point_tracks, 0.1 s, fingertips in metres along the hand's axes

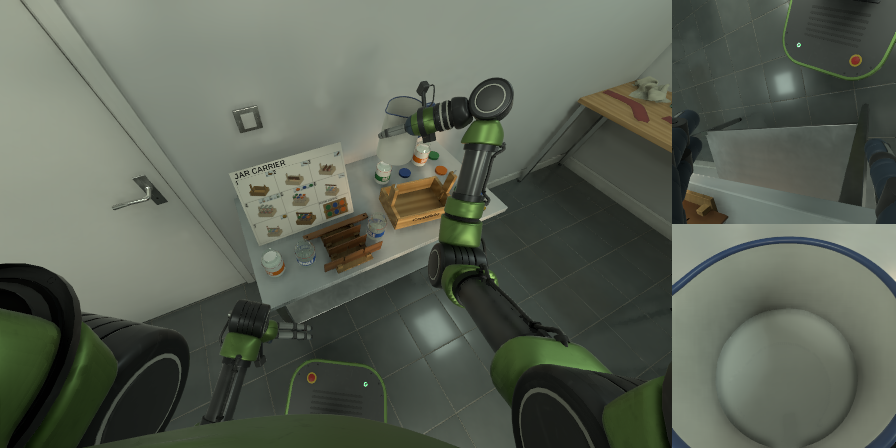R 177 -258 677, -28 -19 94, 93 -31 21, 92, tips 0 -54 145, 12 55 147, -12 57 146. L -146 338 738, 48 47 74, -87 33 36, 126, tips 0 75 145, 12 -74 147, -12 -74 147. Base. Head 6 55. Camera 858, 0 -57 -82
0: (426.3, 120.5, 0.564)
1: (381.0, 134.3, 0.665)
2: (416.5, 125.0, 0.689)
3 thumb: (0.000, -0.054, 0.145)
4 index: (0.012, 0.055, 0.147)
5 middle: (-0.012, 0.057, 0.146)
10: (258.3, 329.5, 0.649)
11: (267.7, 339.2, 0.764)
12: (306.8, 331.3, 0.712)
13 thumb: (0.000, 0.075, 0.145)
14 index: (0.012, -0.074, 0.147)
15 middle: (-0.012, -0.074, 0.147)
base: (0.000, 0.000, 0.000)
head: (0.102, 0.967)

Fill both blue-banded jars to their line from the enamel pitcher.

0: (427.7, 119.8, 0.562)
1: (384.4, 133.1, 0.665)
2: (415.4, 125.0, 0.686)
3 thumb: (0.000, -0.014, 0.139)
4 index: (0.012, 0.024, 0.145)
5 middle: (-0.012, 0.022, 0.144)
10: (258.9, 329.4, 0.649)
11: (268.2, 339.1, 0.764)
12: (307.4, 331.2, 0.712)
